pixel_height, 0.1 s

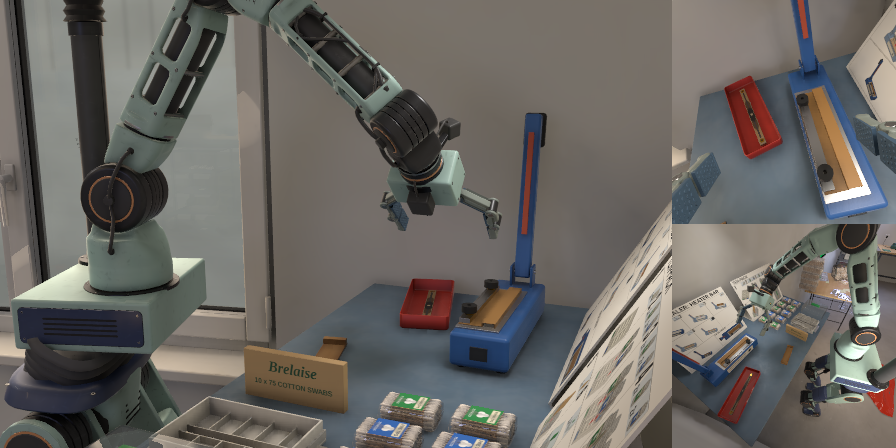R 177 250 1149, 32 65 69, 90 1 -43, 138. Base. Camera 463, 0 20 98, 100 1 0

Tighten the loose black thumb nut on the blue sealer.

done
